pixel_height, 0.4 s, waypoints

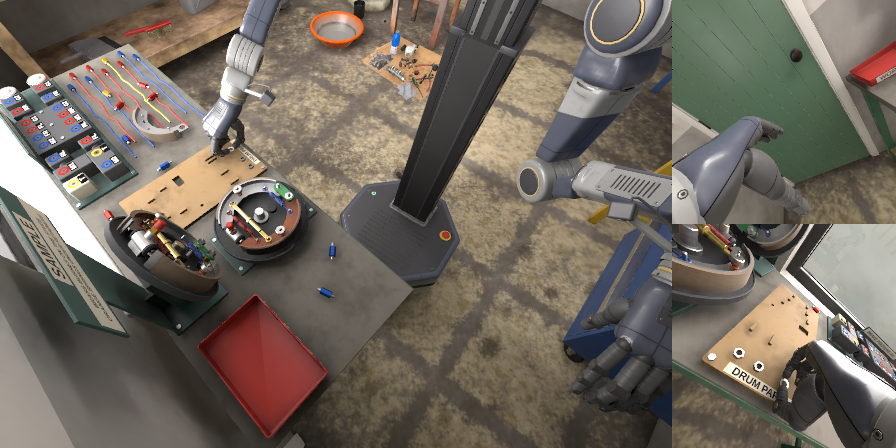R -264 643 568, -2 100 -2, -69 -2 -72, 5, tips 18 33 106, 18 60 108, 6 45 65, -10 42 57, -21 41 52. L 367 476 52, -17 96 -24, 56 29 77, 96, tips 15 12 123, 21 -106 124, 4 -106 125, -13 -107 122, -28 -104 102. Base. Camera 640, 2 88 48, 100 -2 0

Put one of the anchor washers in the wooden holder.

R230150000500500500501t500498500i500501500m500500500r500500500l501500500 L586353164
